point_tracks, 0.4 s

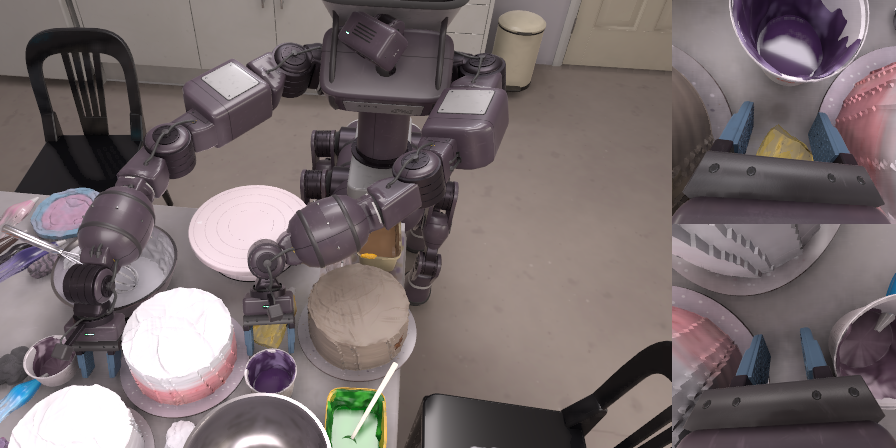R -447 272 1087, -1 94 33, -100 0 -3, 39. L -128 239 1121, 4 99 13, -100 5 -5, 69. Camera 976, 0 -72 -70
0: (92.1, 309.7, 1.048)
1: (116.2, 365.9, 1.088)
2: (84.7, 366.2, 1.087)
10: (266.6, 285.0, 1.106)
11: (247.3, 345.9, 1.119)
12: (292.6, 343.4, 1.123)

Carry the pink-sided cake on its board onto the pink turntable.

0: (93.6, 306.5, 1.038)
1: (119.8, 362.8, 1.079)
2: (87.0, 363.6, 1.078)
10: (263.6, 281.5, 1.098)
11: (243.1, 343.0, 1.110)
12: (290.0, 340.6, 1.116)
